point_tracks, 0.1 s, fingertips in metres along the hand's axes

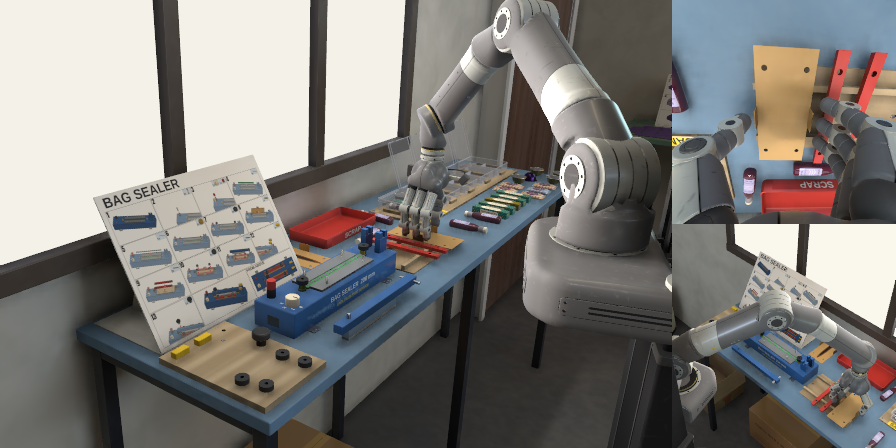R 237 2 1659, -4 95 31, -56 23 -79, 89, tips 0 -58 176, 30 55 178, 0 55 178, -30 55 178. Base. Camera 595, 3 -94 -34
0: (429.2, 179.4, 1.621)
1: (434.1, 218.9, 1.702)
2: (415.6, 228.6, 1.615)
3 thumb: (0.000, -0.058, 0.176)
4 index: (0.030, 0.055, 0.178)
5 middle: (0.000, 0.055, 0.178)
6 ring: (-0.030, 0.055, 0.178)
base: (0.000, 0.000, 0.000)

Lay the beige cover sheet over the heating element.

0: (428.9, 182.4, 1.624)
1: (433.9, 221.7, 1.705)
2: (415.3, 231.6, 1.618)
4 index: (0.030, 0.056, 0.178)
